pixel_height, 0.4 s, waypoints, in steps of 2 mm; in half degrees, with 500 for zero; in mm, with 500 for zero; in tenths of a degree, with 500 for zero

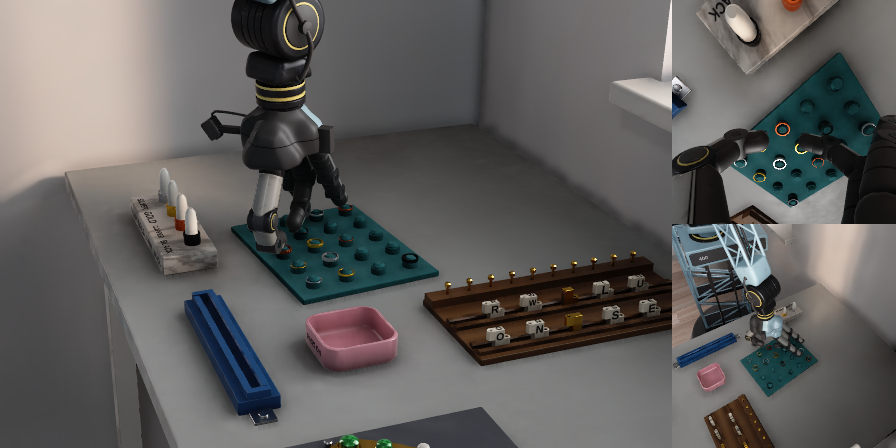R -61 574 1290, 2 100 3, 33 -3 94, 35, tips 0 -30 158, 30 122 160, 0 28 161, -30 119 162. Base. Camera 1390, 0 40 92, 100 0 0

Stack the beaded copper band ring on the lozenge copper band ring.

R284245401500500500486t500506500i500503497m500491499r500505495 B500500500
